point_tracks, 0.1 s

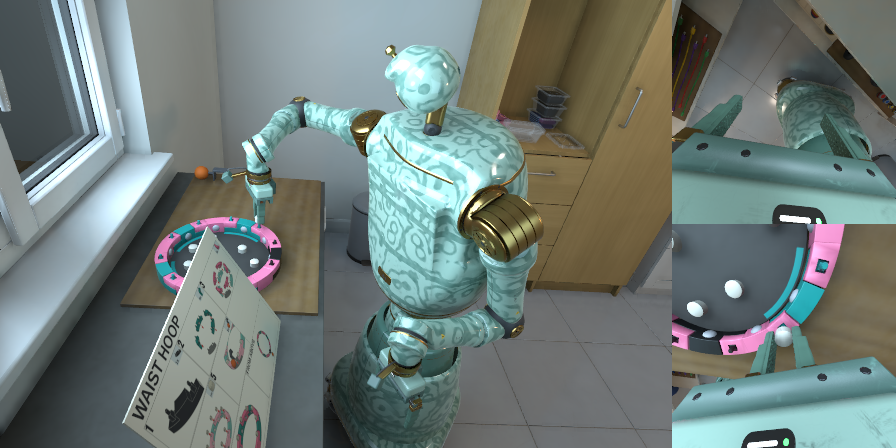R -225 -20 1227, -9 84 54, -43 -52 74, 23. L 132 400 955, -8 83 55, -45 -52 73, 110. Base. Camera 1533, 8 -83 -54
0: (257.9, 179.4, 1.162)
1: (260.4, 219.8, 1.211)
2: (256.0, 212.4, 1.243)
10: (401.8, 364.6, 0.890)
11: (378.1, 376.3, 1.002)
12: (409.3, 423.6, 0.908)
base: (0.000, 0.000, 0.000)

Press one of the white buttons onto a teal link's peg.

0: (258.1, 179.9, 1.163)
1: (259.5, 218.4, 1.220)
2: (257.4, 214.8, 1.235)
10: (401.7, 364.6, 0.889)
11: (378.0, 376.3, 1.002)
12: (409.3, 423.6, 0.908)
